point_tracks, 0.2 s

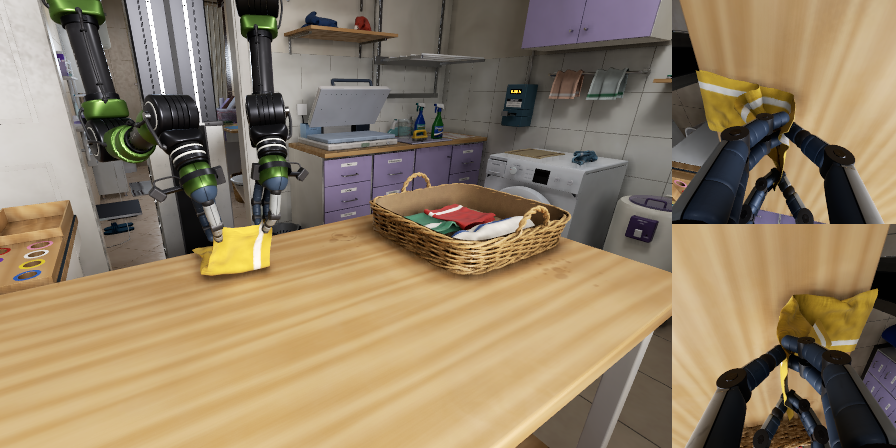R -240 19 699, 10 84 54, -52 -42 74, 0, tips 0 -5 147, 12 6 148, -12 6 147. L -153 1 749, -20 91 37, 52 42 -74, 0, tips 0 7 146, 12 -3 148, -12 -4 147. Base. Camera 1263, 0 -93 -36
0: (197.2, 178.6, 0.634)
1: (217.1, 234.8, 0.691)
2: (214.4, 230.4, 0.706)
3: (0.000, -0.005, 0.147)
4: (0.012, 0.006, 0.148)
5: (-0.012, 0.006, 0.147)
10: (271.3, 169.7, 0.704)
11: (265.6, 225.2, 0.741)
12: (262.2, 221.3, 0.756)
13: (0.000, 0.007, 0.146)
14: (0.012, -0.003, 0.148)
15: (-0.012, -0.004, 0.147)
base: (0.000, 0.000, 0.000)

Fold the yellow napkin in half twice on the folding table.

0: (199.3, 184.4, 0.625)
1: (218.7, 239.7, 0.686)
2: (216.0, 234.9, 0.701)
3: (0.000, 0.014, 0.137)
4: (0.012, -0.009, 0.141)
5: (-0.012, -0.008, 0.141)
10: (274.2, 174.7, 0.695)
11: (267.5, 229.7, 0.736)
12: (264.0, 225.4, 0.751)
13: (0.000, -0.011, 0.137)
14: (0.012, 0.012, 0.140)
15: (-0.012, 0.010, 0.140)
